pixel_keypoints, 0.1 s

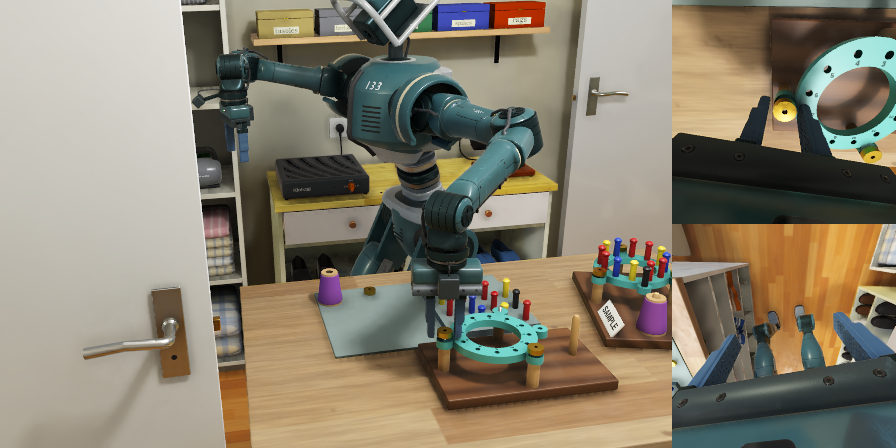R -247 -181 1700, 3 93 36, -40 -32 86, 110. L 181 176 1134, 3 93 36, 100 -1 -5, 33. Base. Camera 673, -3 -93 -36

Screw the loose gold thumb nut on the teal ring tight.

R398320500 L609557500619649510594660489
